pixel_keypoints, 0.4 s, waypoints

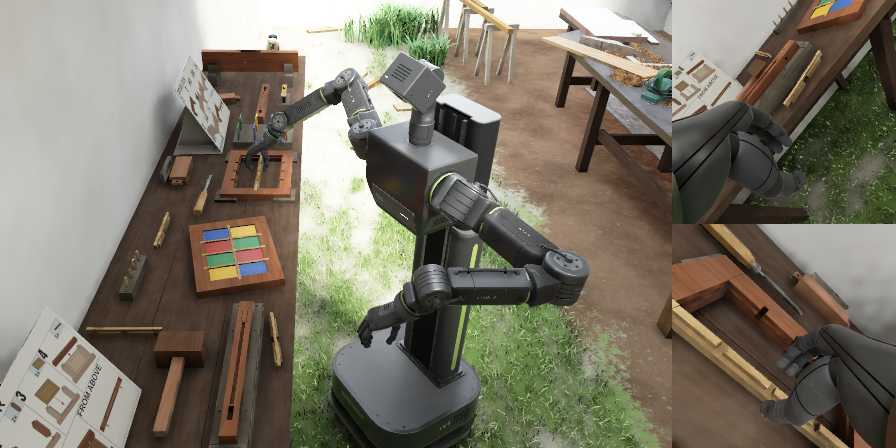R -289 -206 2173, -2 85 52, -100 3 -8, 38, tips 13 14 105, 18 65 105, 4 65 105, -11 65 102, -23 67 92. L 97 252 1292, -1 83 55, 98 12 -16, 30, tips 13 -19 104, 18 -61 105, 3 -63 105, -10 -63 102, -23 -65 92. Base. Camera 1076, 2 -83 -55

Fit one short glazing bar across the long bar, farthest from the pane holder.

R418337464429383468410386462t500499500i500501500m500501500r500501500l500501500 L492594539504656539480655534t500502500i500500501m500501500r500500500l500501500 B500500500
